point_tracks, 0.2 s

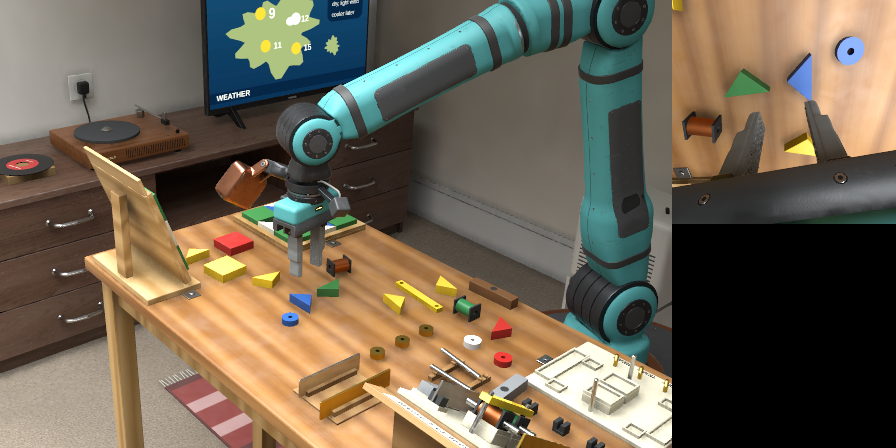R -49 65 1379, -3 91 42, -63 31 -71, 40. Base. Camera 702, 3 -91 -42
0: (306.3, 195.4, 1.328)
1: (316.8, 256.1, 1.400)
2: (293.1, 268.7, 1.358)
base: (0.000, 0.000, 0.000)

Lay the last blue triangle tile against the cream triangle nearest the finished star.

0: (305.5, 209.6, 1.309)
1: (317.7, 271.5, 1.378)
2: (289.9, 282.7, 1.341)
